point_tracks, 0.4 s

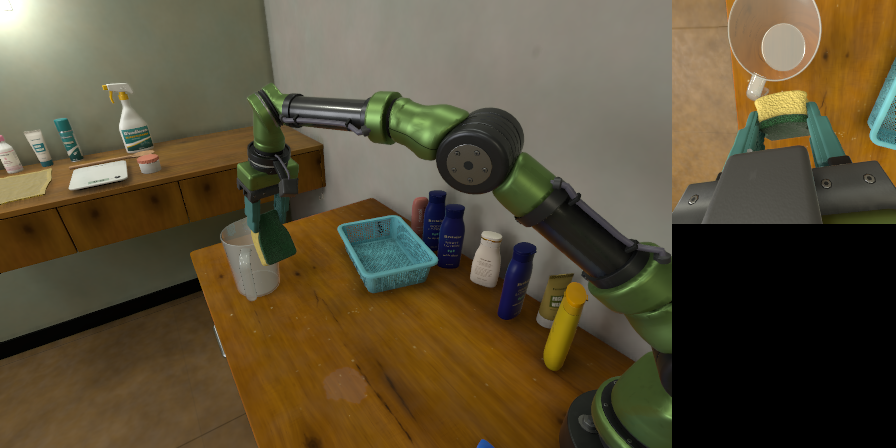R -131 -9 677, -15 76 64, 77 -31 55, 47. Camera 532, -5 -87 -49
0: (267.8, 163.8, 0.601)
1: (250.0, 223.9, 0.659)
2: (281.1, 213.1, 0.696)

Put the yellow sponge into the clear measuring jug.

0: (254.2, 141.7, 0.612)
1: (230.1, 192.7, 0.683)
2: (259.7, 183.0, 0.721)
